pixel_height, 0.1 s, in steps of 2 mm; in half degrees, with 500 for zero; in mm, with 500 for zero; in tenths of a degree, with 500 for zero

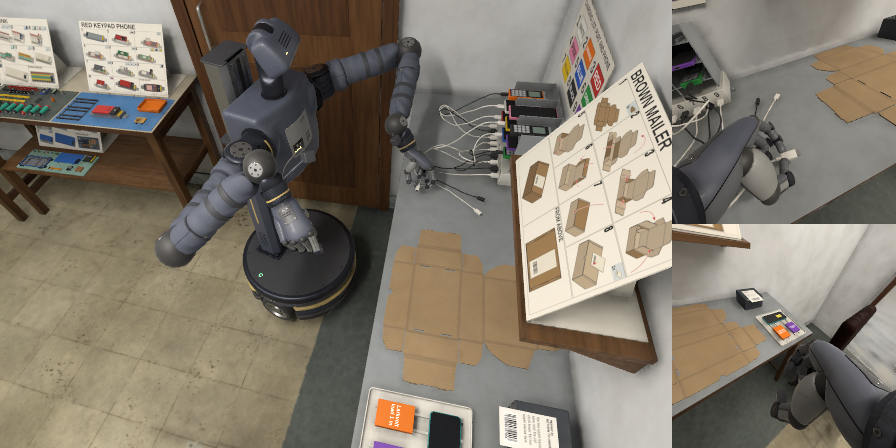R -93 764 573, 32 94 10, 30 0 -95, 13, tips 17 28 106, 17 67 108, 6 43 74, -10 40 66, -22 39 60. L 211 992 954, -13 90 -42, -96 0 30, 2, tips 18 -35 105, 19 -59 107, 7 -45 62, -10 -43 55, -22 -42 51. Base. Camera 1804, -5 77 63, 100 6 0

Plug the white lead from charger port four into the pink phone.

R316242520500500500501t500499500i500501499m500500500r500500500l500500500 L418185409501494500498t500492496i501509495m500500500r500500500l500500500 B500500500
